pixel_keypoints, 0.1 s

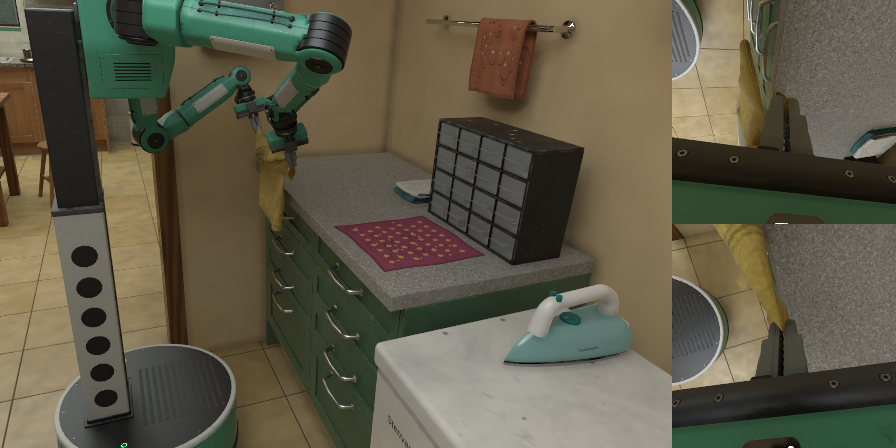R -133 -184 1556, 7 66 75, 94 -30 18, 2. L -278 -330 1883, 32 92 22, 90 -37 25, 3. Base. Camera 1485, 5 -92 -38

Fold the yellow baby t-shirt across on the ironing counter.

R452361503455409503460408502 L414317502429362503421368502 B537501501
